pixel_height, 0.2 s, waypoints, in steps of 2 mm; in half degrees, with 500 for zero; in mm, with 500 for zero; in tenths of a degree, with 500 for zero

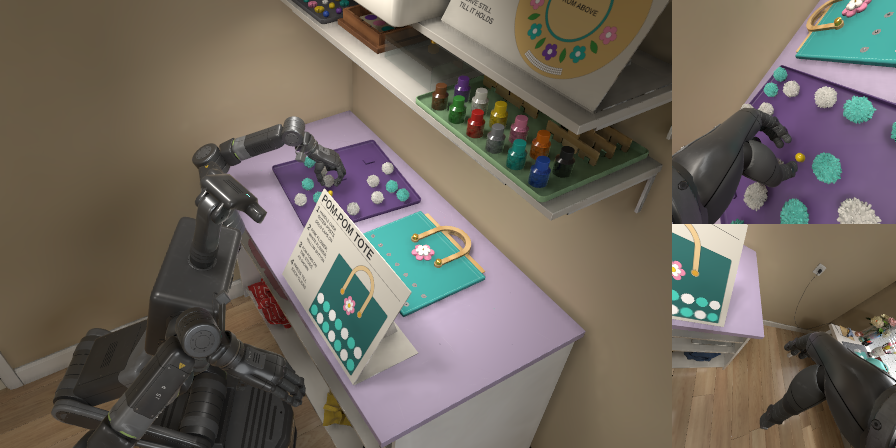R -157 1016 620, 0 100 0, 100 0 -6, 96, tips 15 -12 123, 21 106 124, 4 106 125, -13 107 122, -28 104 102. L -52 1199 1494, 0 100 0, -100 0 -6, 28, tips 15 -26 124, 23 -68 125, 6 -69 125, -10 -40 66, -21 -39 59. Base. Camera 2060, -2 68 73, 100 3 0

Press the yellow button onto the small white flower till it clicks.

R269386522500500500500 L329190411500500500501t500501500i500501500m500500500r500500501l499500500 B500500500
